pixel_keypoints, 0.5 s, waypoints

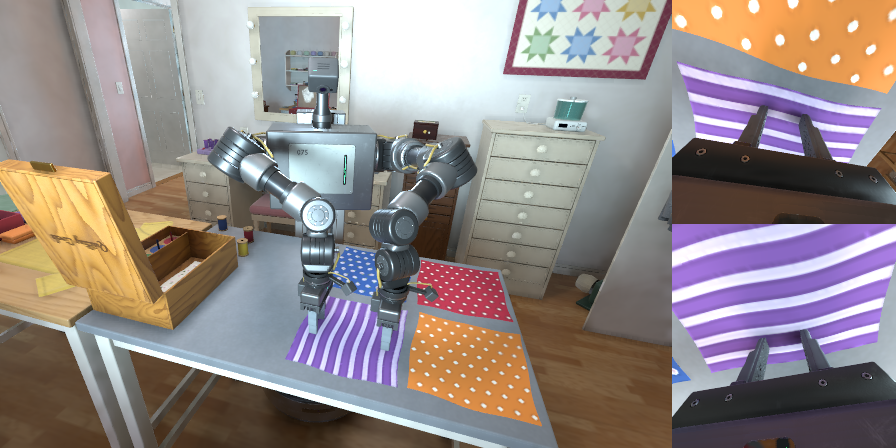R -47 245 837, -3 91 42, -27 40 -88, 45. L 122 270 796, -3 91 42, -28 40 -87, 45. Base. Camera 590, 3 -91 -42

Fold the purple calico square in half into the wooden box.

R481586501483635494477655509 L555608502548679511552658493 B500500500
